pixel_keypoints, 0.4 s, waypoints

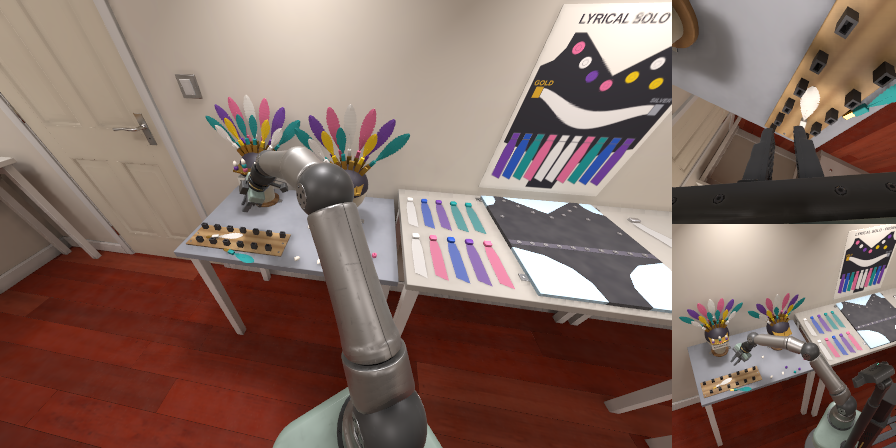R -331 -66 817, -57 53 63, 26 84 -47, 19. Base. Head -27 40. Camera 612, 0 -77 -64

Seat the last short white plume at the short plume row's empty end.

R402481594387504558384514546 B500500500
